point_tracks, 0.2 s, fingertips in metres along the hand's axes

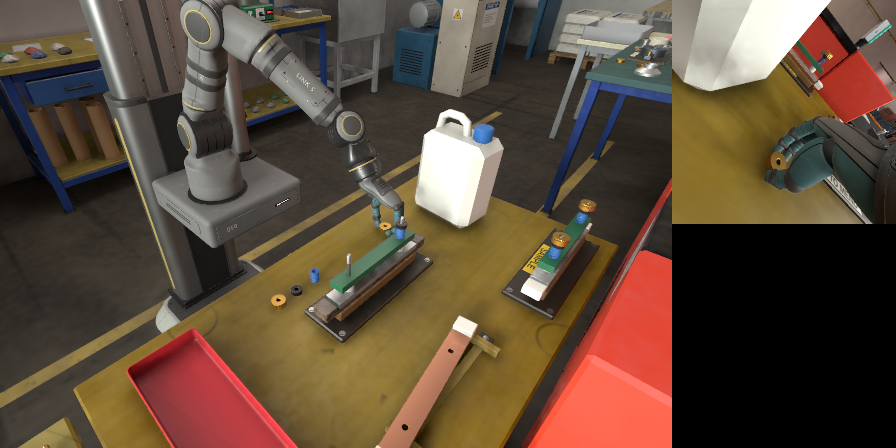R 105 6 811, 0 80 59, 72 41 -55, 19, tips 12 21 105, 21 53 105, 5 52 105. Base. Camera 497, 0 -81 -59
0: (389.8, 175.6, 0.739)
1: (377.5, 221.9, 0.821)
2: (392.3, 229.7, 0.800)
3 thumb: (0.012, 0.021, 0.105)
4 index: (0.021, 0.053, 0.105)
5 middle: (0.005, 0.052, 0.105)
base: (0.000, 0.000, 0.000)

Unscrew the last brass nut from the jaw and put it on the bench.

0: (389.6, 175.9, 0.739)
1: (376.8, 222.0, 0.822)
2: (392.5, 230.2, 0.799)
3 thumb: (0.012, 0.021, 0.104)
4 index: (0.020, 0.054, 0.105)
5 middle: (0.005, 0.054, 0.105)
